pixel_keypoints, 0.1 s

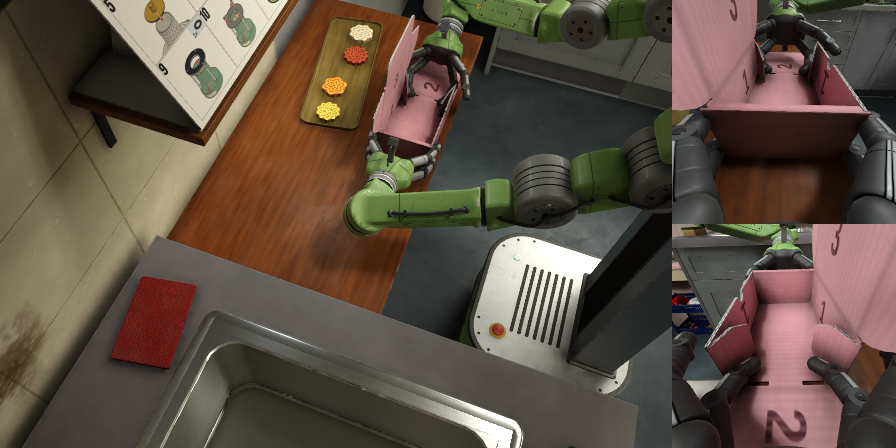R 205 -298 1328, -35 91 -20, -93 -31 19, 126, tips 18 -89 137, 18 90 136, -18 33 146, -18 -34 149. L 145 -168 1258, 35 -59 73, 93 31 -19, 117, tips 18 69 147, 18 -64 147, -18 -64 147, -18 65 147. Base. Camera 1831, 0 -53 -85

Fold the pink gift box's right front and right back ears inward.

R609218515624297516564272515t500499500i500500500m500505497r500495497 L550426500594393501539370499t500480505i500537502m500538502r500459501 B500500500
